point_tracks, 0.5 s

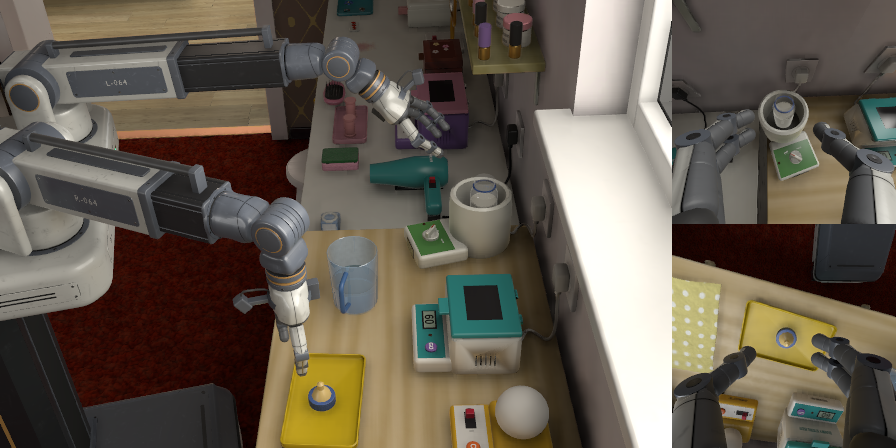R -64 198 1309, 6 79 61, -25 -58 78, 61, tips 0 -40 145, 12 38 147, -12 38 146. L 195 -164 1592, 76 57 30, -15 61 -78, 64, tips 0 41 145, 12 -40 147, -12 -40 147. Camera 1930, -7 -80 -60
0: (287.8, 291.7, 1.236)
1: (300.5, 366.2, 1.277)
2: (289.6, 330.7, 1.340)
3: (0.000, -0.040, 0.145)
4: (0.012, 0.038, 0.147)
5: (-0.012, 0.038, 0.146)
10: (389.9, 99.6, 1.556)
11: (435.2, 149.8, 1.559)
12: (437.5, 126.7, 1.624)
13: (0.000, 0.041, 0.145)
14: (0.012, -0.040, 0.147)
15: (-0.012, -0.040, 0.147)

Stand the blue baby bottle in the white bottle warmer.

done
